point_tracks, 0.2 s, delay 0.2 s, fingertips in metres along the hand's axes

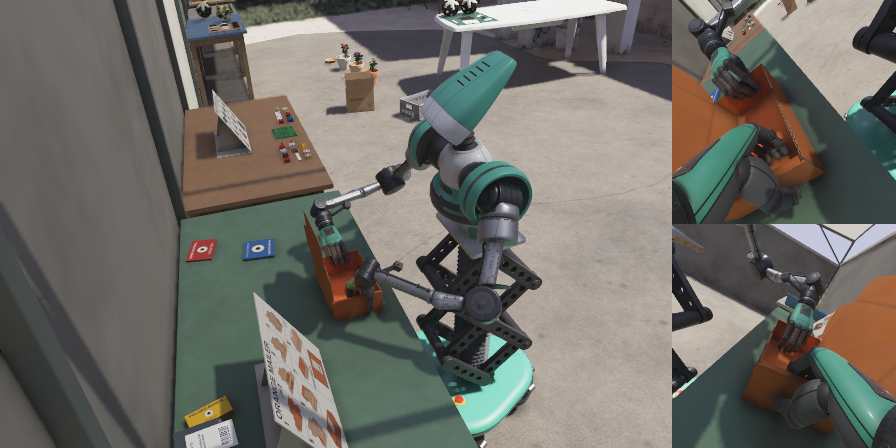R 32 132 1837, 35 91 21, 14 17 -98, 7, tips 15 35 123, 22 56 126, 4 59 124, -13 62 121, -30 64 109. L 97 257 1667, 12 87 48, 31 43 -85, 47, tips 15 -16 124, 20 -77 126, 4 -78 125, -13 -78 121, -28 -80 109. Base. Camera 1122, -8 -85 -53
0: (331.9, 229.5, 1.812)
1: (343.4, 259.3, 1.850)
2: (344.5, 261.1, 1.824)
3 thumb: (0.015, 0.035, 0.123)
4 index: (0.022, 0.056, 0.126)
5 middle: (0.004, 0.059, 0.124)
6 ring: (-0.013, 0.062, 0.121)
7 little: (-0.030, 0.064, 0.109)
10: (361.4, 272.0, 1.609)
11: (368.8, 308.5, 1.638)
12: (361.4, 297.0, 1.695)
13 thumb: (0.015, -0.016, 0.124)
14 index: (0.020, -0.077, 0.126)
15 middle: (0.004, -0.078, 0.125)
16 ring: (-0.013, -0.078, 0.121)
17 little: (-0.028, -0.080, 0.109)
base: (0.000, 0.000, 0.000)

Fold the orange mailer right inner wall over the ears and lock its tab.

0: (335.1, 227.3, 1.820)
1: (343.3, 258.7, 1.850)
2: (344.2, 259.8, 1.831)
3 thumb: (0.016, 0.067, 0.107)
4 index: (0.019, 0.034, 0.115)
5 middle: (0.004, 0.052, 0.121)
6 ring: (-0.014, 0.062, 0.121)
7 little: (-0.027, 0.060, 0.108)
10: (361.5, 276.1, 1.617)
11: (370.0, 312.6, 1.642)
12: (362.8, 301.9, 1.699)
13 thumb: (0.016, -0.018, 0.124)
14 index: (0.021, -0.079, 0.126)
15 middle: (0.003, -0.079, 0.128)
